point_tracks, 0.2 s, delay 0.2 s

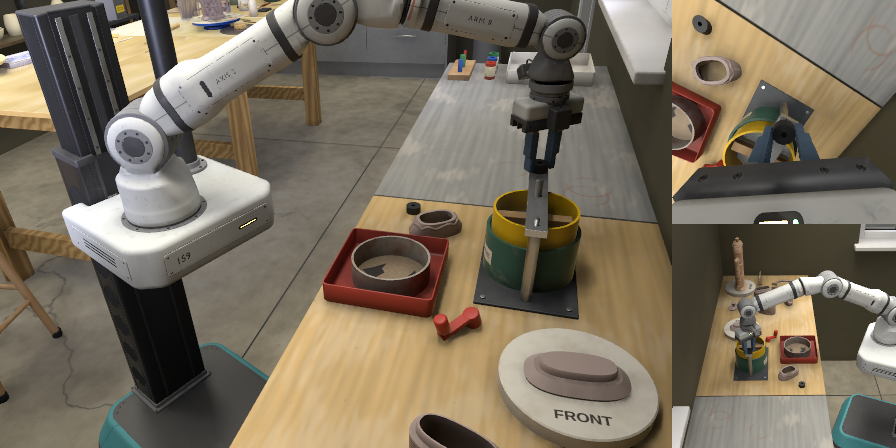R 370 -111 980, 6 86 51, 96 -19 21, 30. Base. Camera 594, -6 -86 -51
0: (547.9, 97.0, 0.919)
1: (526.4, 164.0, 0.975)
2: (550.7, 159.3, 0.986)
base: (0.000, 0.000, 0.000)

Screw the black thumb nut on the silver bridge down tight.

0: (547.5, 97.0, 0.920)
1: (527.5, 162.3, 0.981)
2: (549.8, 161.2, 0.979)
